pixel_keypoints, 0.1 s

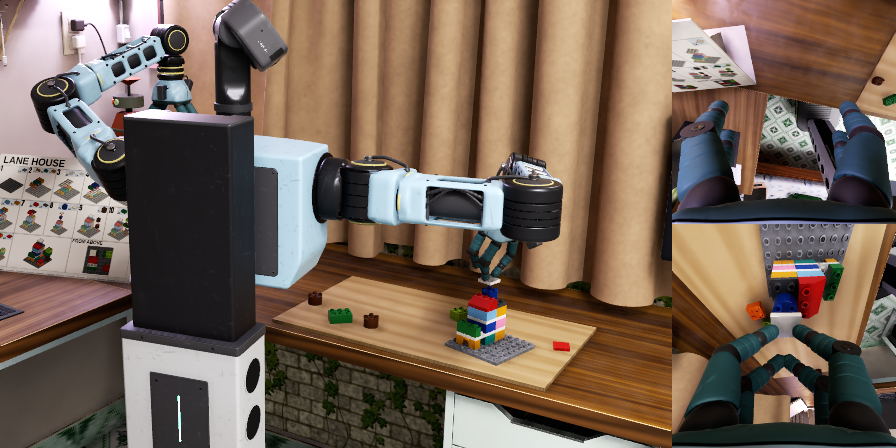R 300 87 1745, -24 83 50, -75 17 -65, 13, tips 19 -13 131, 19 17 132, -19 5 130, -19 -5 130. L -374 -198 1988, -1 96 27, 94 10 -32, 112, tips 19 66 131, 19 -66 131, -19 -66 131, -19 66 131. Base. Camera 1453, 1 -96 -27

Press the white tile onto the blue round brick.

R667496500649569498643572502t500514494i500478490m500484491r500516491 L335292500363373500312367500 B500500500
